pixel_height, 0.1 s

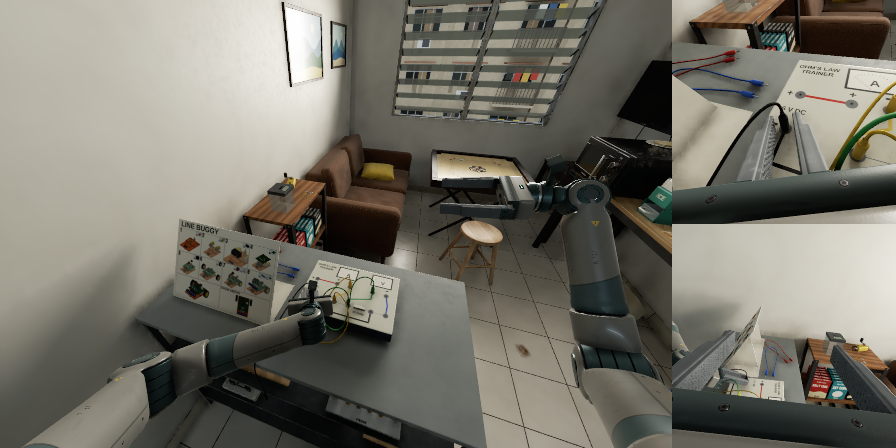R 278 295 535, -92 16 36, 37 -2 93, 128. L -92 695 553, -11 53 84, 99 0 13, 24. Base. Camera 768, 0 59 81, 100 0 0

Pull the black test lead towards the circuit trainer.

R445193473500500500500 L309292083500500500504 B500500500
